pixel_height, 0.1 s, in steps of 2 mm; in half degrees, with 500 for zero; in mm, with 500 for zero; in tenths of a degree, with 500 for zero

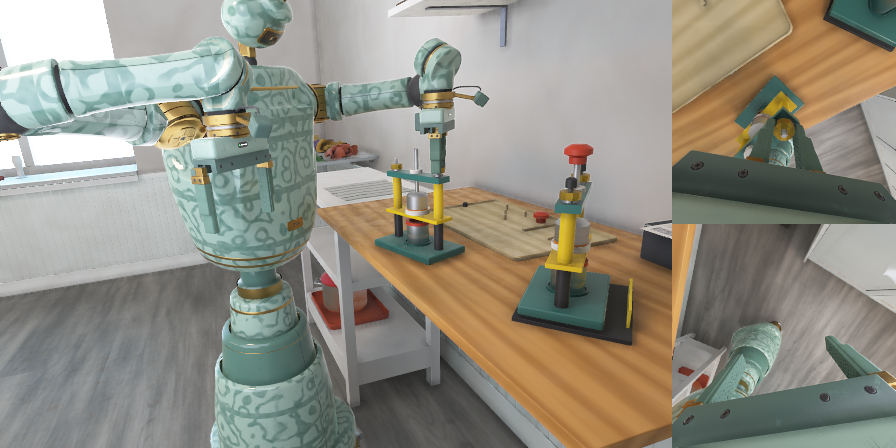R -159 161 641, 1 100 0, -55 0 -84, 110. L 207 154 910, 0 100 0, -45 0 -90, 26. Base. Camera 1241, -2 28 96, 100 7 0

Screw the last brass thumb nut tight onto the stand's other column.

R240213540 L437165544500550499490 B500500500
